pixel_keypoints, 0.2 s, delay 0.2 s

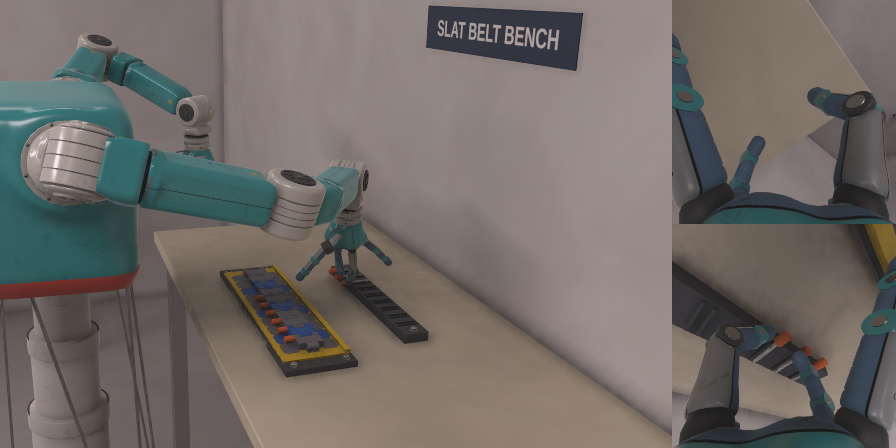R 18 103 1557, -2 89 46, -35 -44 83, 28, tips 0 -20 123, 96 0 109, 0 21 124, -96 0 109. L -330 -58 1836, -2 96 29, -93 8 -35, 62, tips 0 37 123, 97 0 108, 0 -38 123, -96 0 108. Base. Camera 586, 3 -96 -29

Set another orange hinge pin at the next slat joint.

R508501503510586506504572500t500505500i500500500m500494499r500500500 L361389500t500500500i500500500m500500500r500500500
